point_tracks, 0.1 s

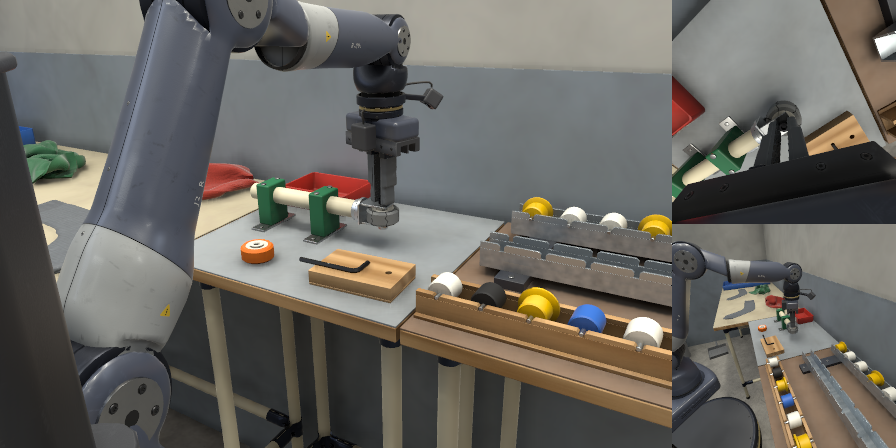R 70 -45 913, 4 93 36, 62 26 -74, 12. Base. Camera 384, -5 -93 -37
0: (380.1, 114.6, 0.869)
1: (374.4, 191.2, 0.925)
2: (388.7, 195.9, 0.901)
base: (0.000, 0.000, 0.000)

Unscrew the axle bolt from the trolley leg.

0: (380.1, 114.5, 0.869)
1: (376.5, 192.2, 0.920)
2: (386.5, 194.7, 0.906)
